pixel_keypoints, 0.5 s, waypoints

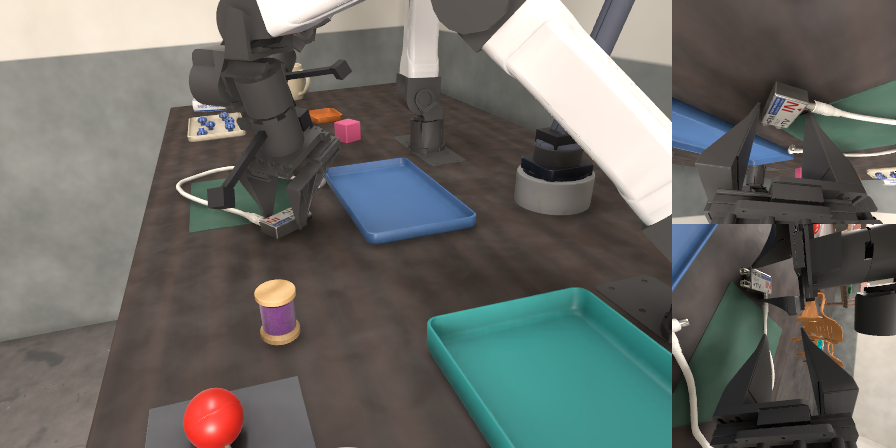R -92 -135 727, -20 81 -56, -24 -59 -77, 40. L -72 -11 669, 21 69 69, -83 -25 50, 55. Camera 1037, -6 -90 -44

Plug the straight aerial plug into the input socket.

R457285500444384500430339500 L417364487426464489469482488
